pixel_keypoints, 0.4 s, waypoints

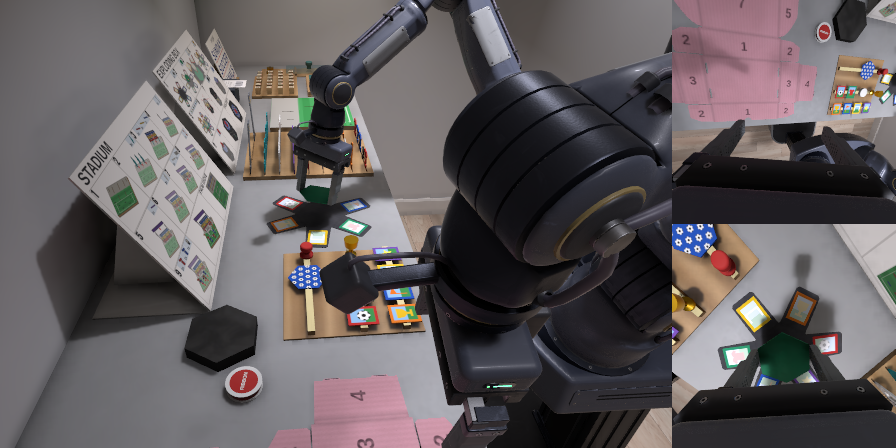R -41 -69 981, -15 84 52, -83 -39 40, 71. L 88 119 382, -3 65 76, -6 -76 65, 110. Base. Camera 567, 1 -82 -57

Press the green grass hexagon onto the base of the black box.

R480384513497468518465451518 L642596500590611500622838500 B500499500
